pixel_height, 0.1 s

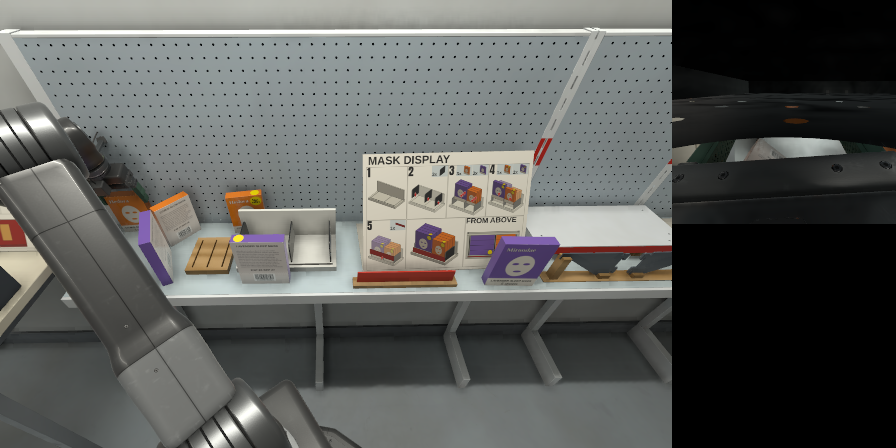R -578 536 688, -3 95 31, 99 -1 11, 94. Base. Head -36 42. Camera 653, 0 67 74, 100 0 0

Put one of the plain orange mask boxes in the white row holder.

R124198118500500500491 B500500500
